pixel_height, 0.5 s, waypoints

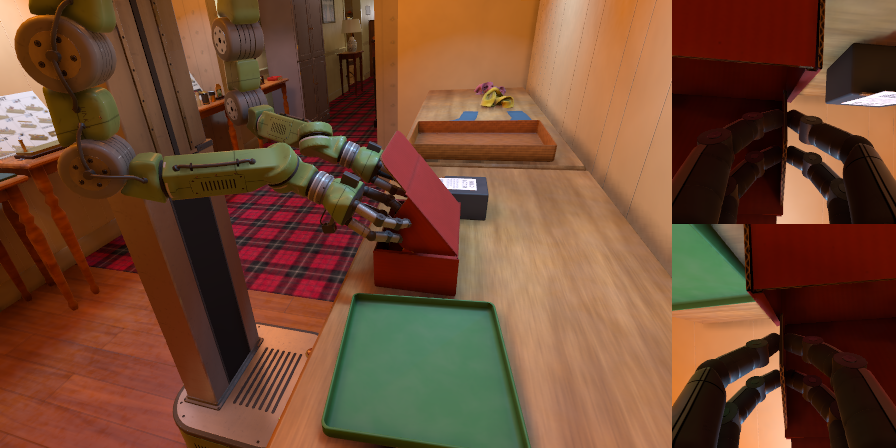R 92 333 591, 86 41 -30, 34 -4 94, 0, tips 19 -8 147, 18 6 147, -18 7 146, -18 -8 146. L 155 334 790, 88 41 -24, 25 4 97, 0, tips 18 7 146, 18 -7 146, -18 -7 146, -18 7 146. Base. Camera 466, -4 47 88, 100 8 0

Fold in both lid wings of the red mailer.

R398228130498499496501t500511495i500487494m500487494r500512495 L412185129499501495500t500501500i500499500m500499500r500502500 B500501500
